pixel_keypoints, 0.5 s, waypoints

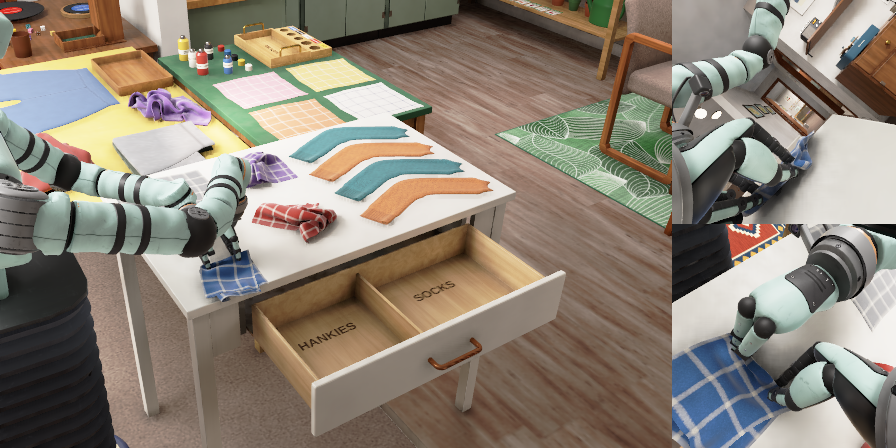R -228 74 1665, 30 95 1, -44 13 89, 0, tips 13 30 105, 14 42 105, 5 38 52. L -287 92 1634, 33 94 1, -43 14 89, 0, tips 11 -31 105, 15 -41 105, 5 -38 53. Base. Camera 1853, 2 -84 -55

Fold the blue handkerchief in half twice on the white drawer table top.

R376461520394534517391535521t502518493i504482491m500500500 L348473520363548519365547519t504481493i503519491m500500500 B500500500
